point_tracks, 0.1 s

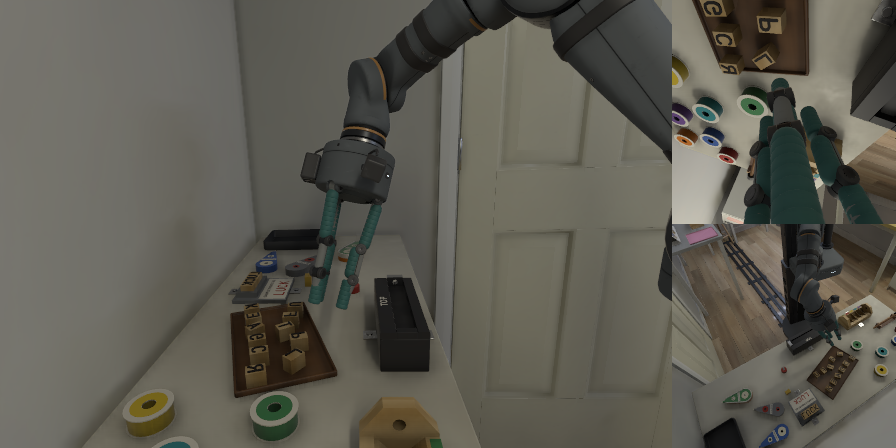R -13 93 508, -23 97 -11, 55 22 81, 31. Base. Camera 320, -4 -97 -25
0: (346.2, 206.3, 0.521)
1: (314.2, 291.8, 0.488)
2: (335.8, 294.6, 0.529)
base: (0.000, 0.000, 0.000)

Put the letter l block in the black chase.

0: (335.7, 216.9, 0.516)
1: (297.9, 302.3, 0.482)
2: (322.3, 306.1, 0.521)
